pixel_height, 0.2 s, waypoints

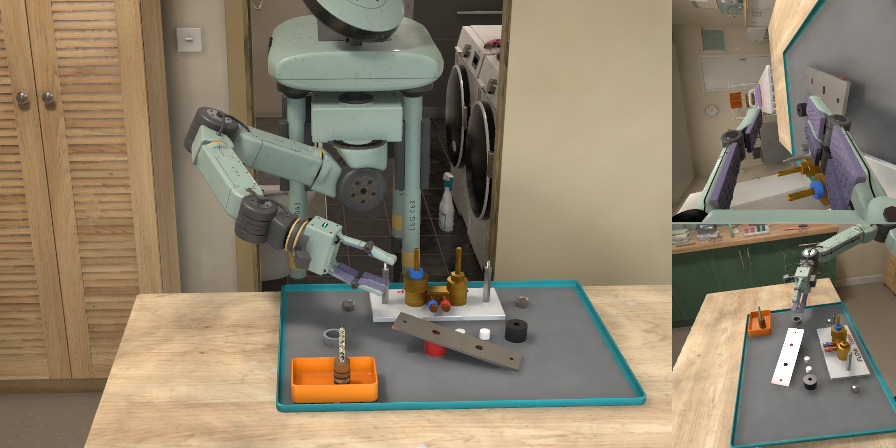R 76 734 1556, 91 28 -31, -26 96 9, 46. Base. Camera 879, 0 38 92, 100 0 0

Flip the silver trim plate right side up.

R380273140500500500500 B500500500
